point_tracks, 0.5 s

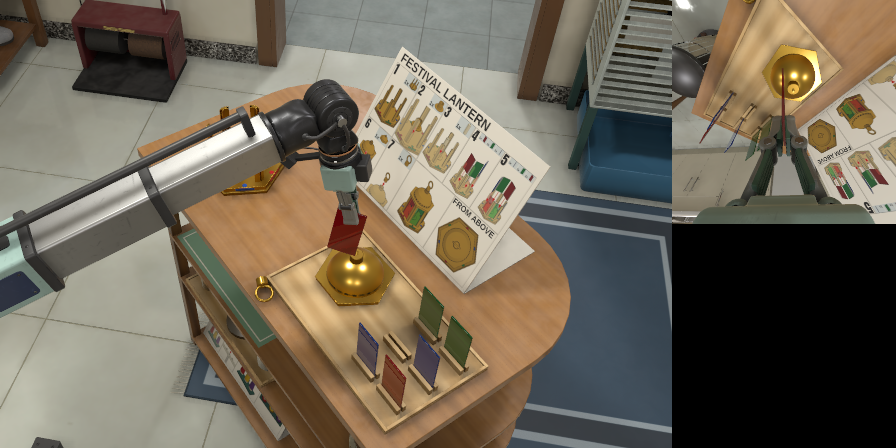R 27 -16 1353, 16 72 68, 25 -70 67, 2. Camera 2028, 2 -66 -75
0: (340.1, 160.8, 1.271)
1: (349.0, 218.0, 1.345)
2: (351.9, 209.4, 1.360)

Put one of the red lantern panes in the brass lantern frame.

0: (292.6, 97.3, 1.324)
1: (306.5, 146.3, 1.417)
2: (302.0, 139.2, 1.428)
